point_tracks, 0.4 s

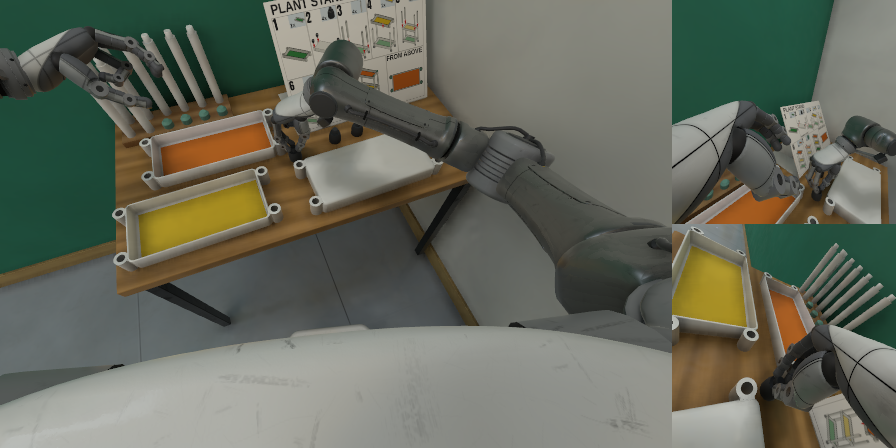R -103 -194 705, 0 48 88, -97 -22 12, 6, tips 17 41 133, 26 65 135, 6 62 134, -11 44 67. L -317 -236 479, 77 24 59, -15 97 -19, 46, tips 14 -20 134, 26 -82 135, 7 -82 135, -11 -44 71. Base. Head -6 61. Camera 589, 0 -48 -88
0: (286.3, 103.5, 0.599)
1: (298.5, 145.5, 0.703)
2: (288.6, 143.5, 0.706)
3: (0.017, 0.041, 0.133)
4: (0.026, 0.065, 0.135)
5: (0.006, 0.062, 0.134)
6: (-0.011, 0.044, 0.067)
10: (49.6, 38.6, 0.408)
11: (141.2, 100.3, 0.472)
12: (152.2, 66.2, 0.485)
13: (0.014, -0.020, 0.134)
14: (0.026, -0.082, 0.135)
15: (0.007, -0.082, 0.135)
16: (-0.011, -0.044, 0.071)
base: (0.000, 0.000, 0.000)
head: (-0.099, 1.070)

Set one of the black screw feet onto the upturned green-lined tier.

0: (302.0, 88.2, 0.567)
1: (302.1, 136.2, 0.668)
2: (294.1, 133.2, 0.668)
3: (0.017, 0.052, 0.130)
4: (0.024, 0.057, 0.133)
5: (0.006, 0.056, 0.131)
6: (-0.011, 0.045, 0.063)
10: (58.7, 32.3, 0.402)
11: (149.4, 96.0, 0.463)
12: (161.2, 62.8, 0.479)
